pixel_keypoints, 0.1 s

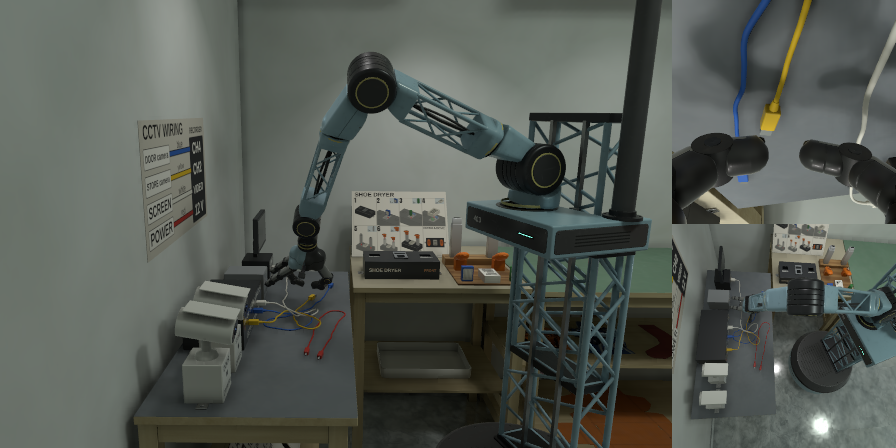R -92 202 1704, -3 77 64, -98 -15 14, 21, tips 0 -23 158, 30 125 157, 0 21 160, -30 125 157. Camera 611, 1 -98 -21

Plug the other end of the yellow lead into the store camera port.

R470552498476593498467590499t500500500i500500500m500500500r500501500
